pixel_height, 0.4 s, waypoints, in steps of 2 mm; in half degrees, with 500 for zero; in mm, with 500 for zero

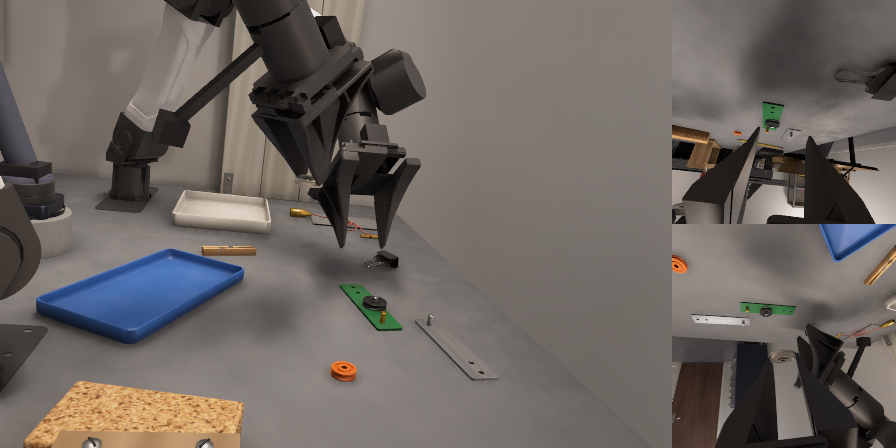R -16 80 516, 48 76 44, -69 1 73, 27. L 59 177 644, 24 74 -62, 94 -2 33, 53. Camera 993, 4 24 97, 99 -14 0

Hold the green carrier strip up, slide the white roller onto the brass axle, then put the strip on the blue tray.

R307170456500500500495 L355250402502502502500
